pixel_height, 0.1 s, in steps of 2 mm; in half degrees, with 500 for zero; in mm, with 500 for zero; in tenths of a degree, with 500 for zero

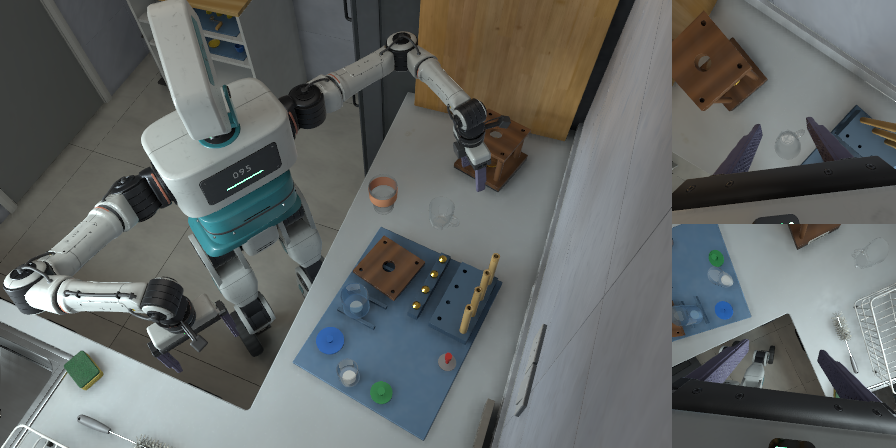R -391 1103 404, 0 100 0, -84 0 -55, 128. L 269 1230 929, 15 99 5, 30 0 -96, 82. Base. Camera 2198, -8 84 54, 100 10 0

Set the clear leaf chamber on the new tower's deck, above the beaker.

R205347548 L462186482500518497500 B500500500
